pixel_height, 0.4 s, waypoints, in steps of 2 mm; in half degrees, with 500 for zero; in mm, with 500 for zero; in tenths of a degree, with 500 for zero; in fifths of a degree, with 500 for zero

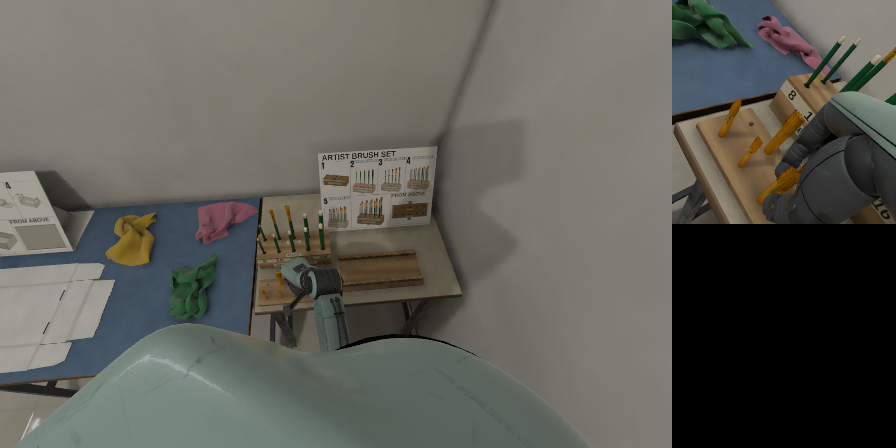R -131 855 354, -7 100 -5, -58 0 82, 8, tips 19 37 149, 21 75 150, 8 52 89, -13 48 80. Base. Head 40 54. Camera 1677, 0 81 58, 100 0 0

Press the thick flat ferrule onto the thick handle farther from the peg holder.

R294289410500500500494t500505500i500494500m500500499r500500499 B500500500 E499500
